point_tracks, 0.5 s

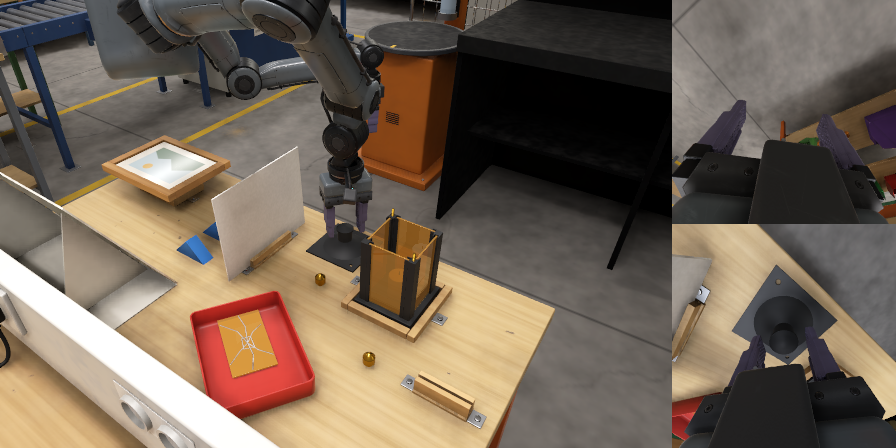R 19 6 1054, 1 81 59, 97 -16 20, 54. L 97 -317 1582, 1 81 59, 25 57 -78, 94. Base. Camera 684, -1 -81 -59
0: (344.7, 175.7, 0.983)
1: (327.0, 228.6, 1.047)
2: (361.6, 223.0, 1.062)
10: (367.5, 82.8, 1.511)
11: (371.8, 128.3, 1.538)
12: (361.0, 112.9, 1.627)
base: (0.000, 0.000, 0.000)

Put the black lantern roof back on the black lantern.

0: (344.6, 178.7, 0.987)
1: (336.4, 229.7, 1.055)
2: (352.3, 227.1, 1.062)
10: (367.5, 82.8, 1.512)
11: (371.8, 128.3, 1.538)
12: (361.0, 112.9, 1.627)
